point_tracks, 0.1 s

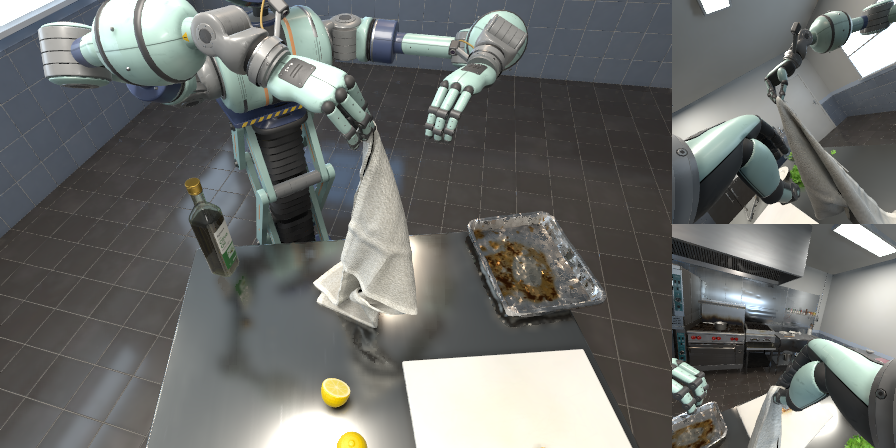R 38 -134 573, 60 51 62, 57 28 -77, 0, tips 16 39 125, 22 50 126, 6 48 126, -12 47 122. L 183 -160 731, -29 91 29, 52 -11 85, 46, tips 15 -16 124, 21 -78 126, 4 -77 126, -12 -77 122. Camera 842, -5 -69 -72
0: (307.3, 61.9, 0.499)
1: (358.2, 125.9, 0.581)
2: (367.1, 127.3, 0.566)
3: (0.016, 0.039, 0.125)
4: (0.022, 0.050, 0.126)
5: (0.006, 0.048, 0.126)
6: (-0.012, 0.047, 0.122)
10: (464.3, 63.4, 0.696)
11: (443.7, 134.1, 0.759)
12: (432.4, 131.3, 0.703)
13: (0.015, -0.016, 0.124)
14: (0.021, -0.078, 0.126)
15: (0.004, -0.077, 0.126)
16: (-0.012, -0.077, 0.122)

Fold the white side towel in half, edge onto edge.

0: (306.7, 62.8, 0.498)
1: (357.7, 126.7, 0.580)
2: (366.9, 128.2, 0.565)
3: (0.020, 0.074, 0.106)
4: (0.018, 0.030, 0.115)
5: (0.006, 0.037, 0.119)
10: (445.0, 77.0, 0.728)
11: (428.1, 143.4, 0.794)
12: (417.3, 143.2, 0.737)
15: (0.004, -0.078, 0.126)
